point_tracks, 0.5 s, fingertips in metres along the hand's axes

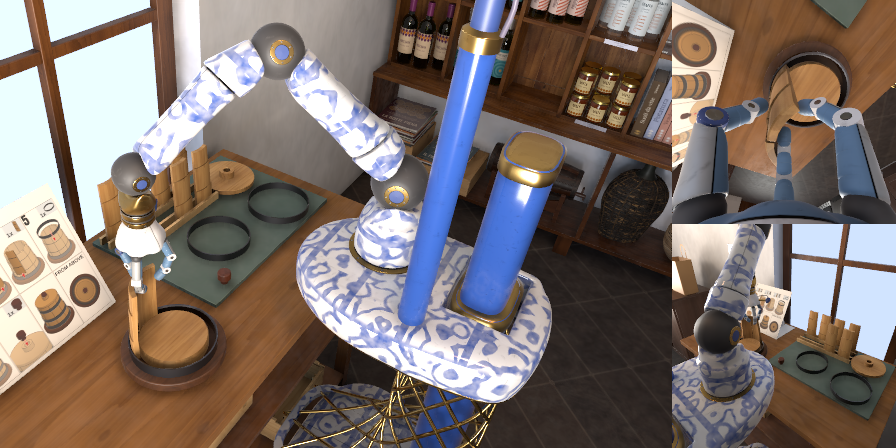R -377 106 1234, -11 76 63, 86 39 -32, 37, tips 0 -29 146, 22 13 146, -22 13 146. Base. Camera 1049, 10 -79 -61
0: (139.2, 230.5, 1.158)
1: (133.5, 270.4, 1.243)
2: (155.4, 282.5, 1.225)
3 thumb: (0.000, -0.029, 0.146)
4 index: (0.022, 0.013, 0.146)
5 middle: (-0.022, 0.013, 0.146)
base: (0.000, 0.000, 0.000)

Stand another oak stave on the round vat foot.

0: (138.2, 214.2, 1.138)
1: (131.4, 255.1, 1.224)
2: (155.8, 268.9, 1.203)
3 thumb: (0.000, -0.030, 0.146)
4 index: (0.026, 0.015, 0.147)
5 middle: (-0.025, 0.015, 0.147)
